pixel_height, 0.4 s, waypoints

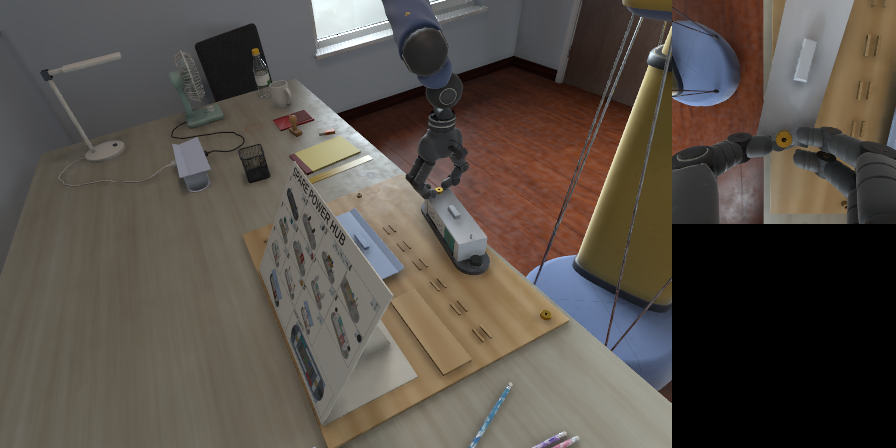R 180 625 821, -2 100 -2, -92 -3 -38, 24, tips 0 -24 159, 15 23 160, -15 22 160. Camera 707, -9 65 76, 99 13 0

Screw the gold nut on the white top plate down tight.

R437190083498410501501t500500500i500500500m500500499
